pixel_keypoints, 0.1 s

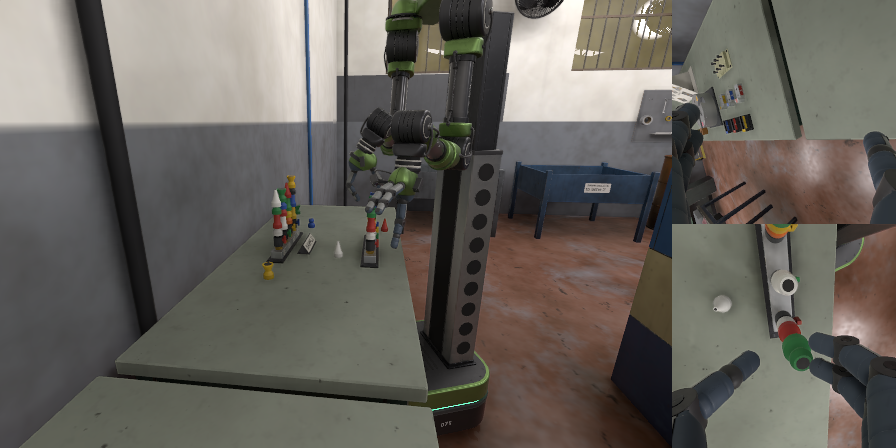R 100 -92 1112, 12 96 26, 99 -8 -14, 39, tips 0 -28 145, 12 28 147, -12 28 147. L 109 5 735, -41 84 -36, 40 52 76, 126, tips 0 75 145, 12 -74 147, -12 -74 147. Base. Camera 462, 0 -96 -29

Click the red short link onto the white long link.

R514401556508453555528451553t500500500i500500500m500500500 L567437501557525500538474501 B500500500
